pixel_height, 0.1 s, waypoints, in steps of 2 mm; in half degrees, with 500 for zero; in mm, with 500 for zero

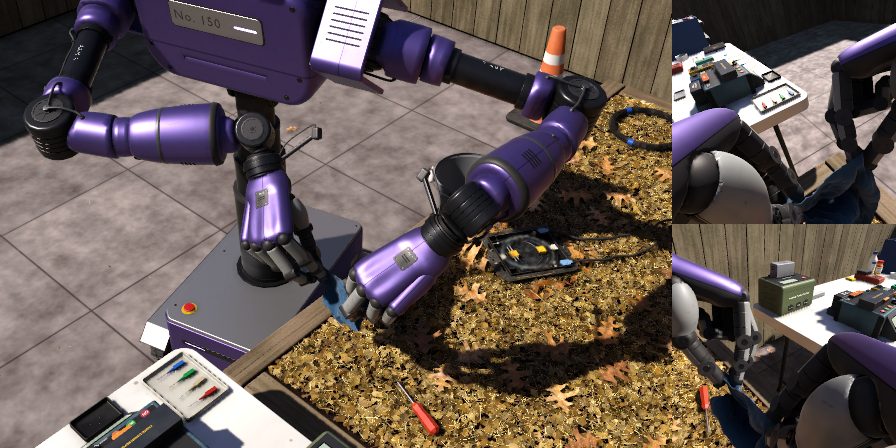R -51 1256 1370, 49 86 -12, -24 0 -97, 0, tips 26 70 218, 42 89 220, 11 90 220, -18 75 98, -39 73 89. L 59 1258 1273, -22 93 30, 81 0 59, 4, tips 26 -67 217, 41 -94 221, 11 -101 218, -18 -73 104, -38 -71 94. Camera 2066, 0 63 77, 100 0 0

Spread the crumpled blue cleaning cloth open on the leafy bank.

R314269406500500499501t502519493i497491496m499490495r500500500l501499500 L364299406500500500524t501516500i500483498m500488500r500502510l502502509
